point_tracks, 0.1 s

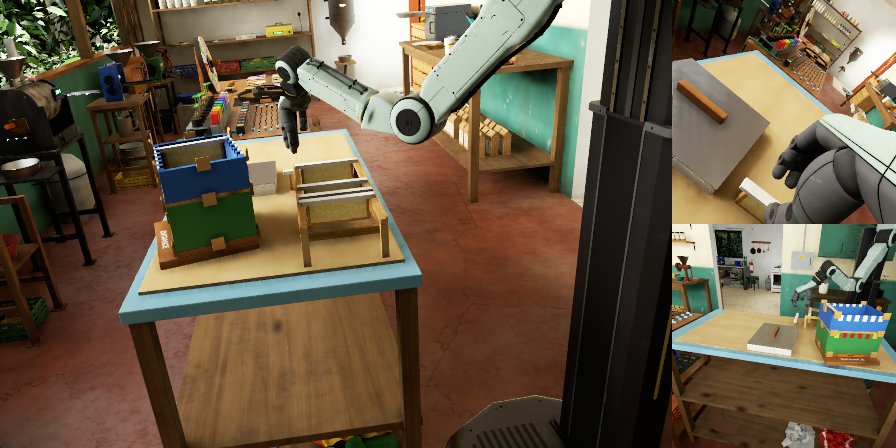R -119 -220 1493, 8 90 43, -16 -42 90, 28, tips 20 33 149, 31 80 150, 8 80 150, -14 48 79. Base. Camera 1403, -8 -91 -40
0: (286.5, 99.9, 1.441)
1: (292.5, 145.8, 1.472)
2: (291.0, 140.8, 1.515)
3: (0.020, 0.033, 0.149)
4: (0.031, 0.080, 0.150)
5: (0.008, 0.080, 0.150)
6: (-0.014, 0.048, 0.079)
base: (0.000, 0.000, 0.000)

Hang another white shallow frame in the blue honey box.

0: (299.5, 108.3, 1.474)
1: (305.0, 153.2, 1.502)
2: (303.6, 148.3, 1.546)
3: (0.019, 0.032, 0.149)
6: (-0.014, 0.048, 0.080)
